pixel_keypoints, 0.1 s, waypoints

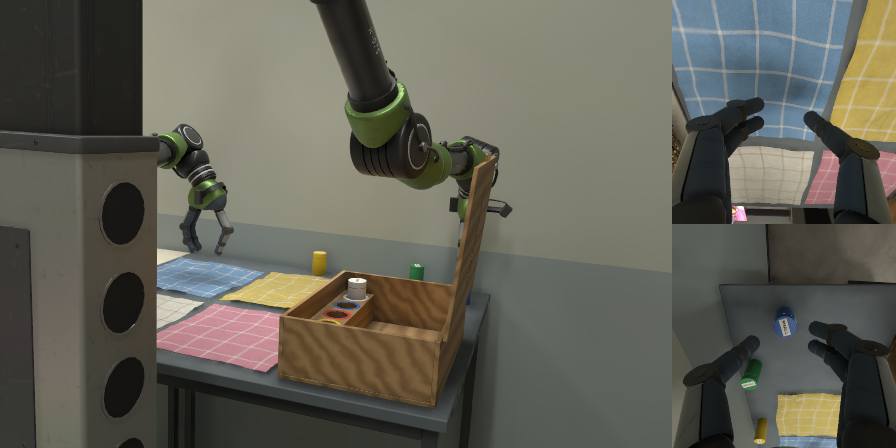R 286 76 1332, -5 98 18, -23 16 -96, 54, tips 0 -36 145, 12 35 146, -12 34 147. L -294 51 1387, -5 98 18, 93 11 -35, 44, tips 0 31 146, 12 -30 147, -12 -30 147. Base. Camera 1200, 5 -98 -18

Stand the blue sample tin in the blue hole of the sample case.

R633486503628561506627573501t500499500i500500500m500500500 L372454500382533501360529499i500499500m500499500 B500500500
